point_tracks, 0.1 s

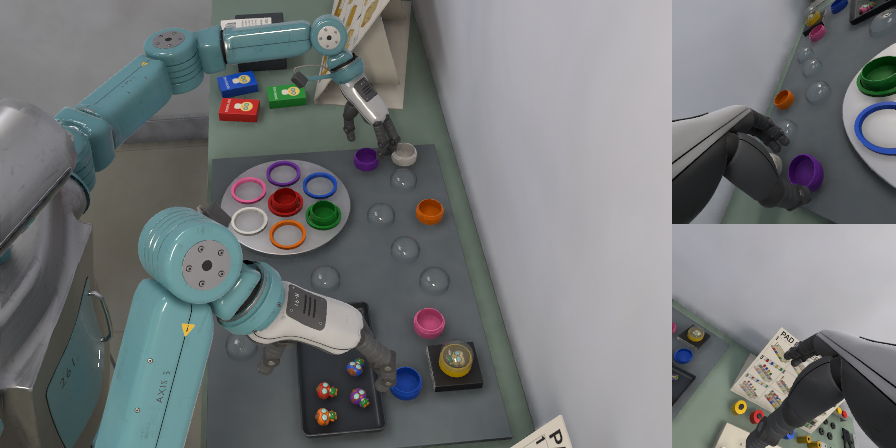R -12 146 759, 0 66 75, 100 5 -5, 96, tips 15 -12 123, 21 106 124, 4 106 125. L 59 -155 1451, 0 66 75, -78 -47 42, 59, tips 15 -10 124, 21 -84 125, 4 -85 125. Base. Camera 1896, 0 -66 -75
0: (320.5, 298.1, 0.669)
1: (265.8, 364.4, 0.762)
2: (380.2, 370.7, 0.757)
3: (0.015, -0.012, 0.123)
4: (0.021, 0.106, 0.124)
5: (0.004, 0.106, 0.125)
10: (367.4, 93.7, 1.361)
11: (349.5, 134.1, 1.467)
12: (382.2, 151.6, 1.434)
13: (0.015, -0.010, 0.124)
14: (0.021, -0.084, 0.125)
15: (0.004, -0.085, 0.125)
base: (0.000, 0.000, 0.000)

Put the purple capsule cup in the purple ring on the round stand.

0: (320.3, 298.0, 0.670)
1: (265.6, 364.3, 0.762)
2: (380.0, 370.6, 0.757)
10: (367.4, 95.7, 1.364)
11: (349.4, 135.9, 1.471)
12: (382.1, 153.4, 1.438)
